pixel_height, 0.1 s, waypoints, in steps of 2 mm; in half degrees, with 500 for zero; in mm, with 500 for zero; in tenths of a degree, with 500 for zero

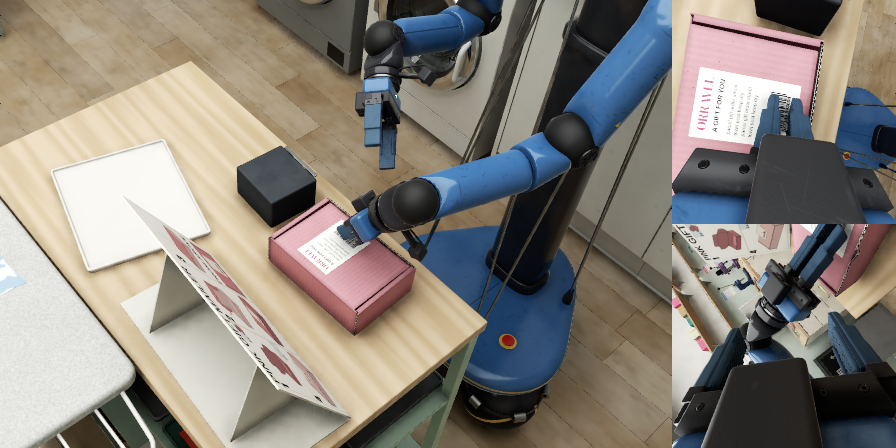R 145 991 1016, -2 38 -92, 35 87 35, 94. L 100 1126 948, -41 82 41, 71 0 70, 13. Base. Camera 2072, 5 76 65, 100 -7 0

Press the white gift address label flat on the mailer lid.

R379152540500500499500 L348229471500500500501 B500499500
